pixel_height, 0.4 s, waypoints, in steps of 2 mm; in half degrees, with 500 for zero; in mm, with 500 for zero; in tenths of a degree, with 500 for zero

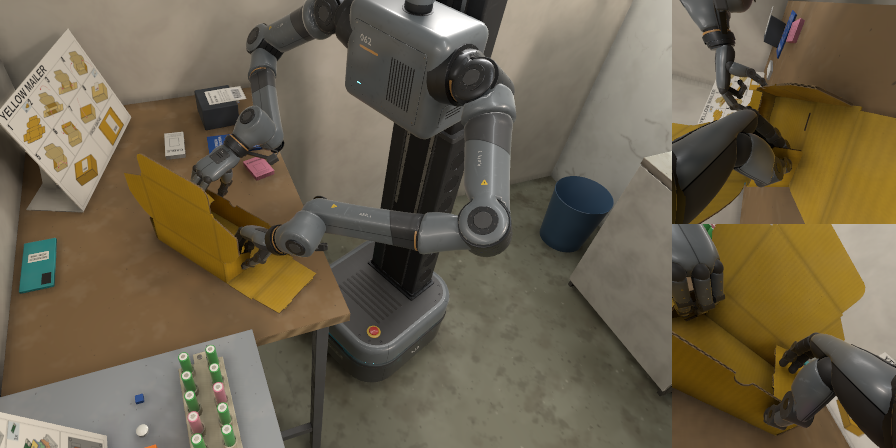R -278 869 901, -33 93 -16, -63 -34 -70, 63, tips 17 6 124, 27 85 125, 6 86 125, -13 40 67. L -167 912 738, -48 86 -20, 54 10 -84, 0, tips 15 -42 121, 24 -56 125, 6 -54 123, -13 -52 120. Base. Camera 1743, 4 72 69, 100 -5 0

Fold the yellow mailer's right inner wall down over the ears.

R204200436503501498497t500502500i500500500m500500500r500500500 L244266409500500498500t505476489i499520491m500508496r500502499 B500500500
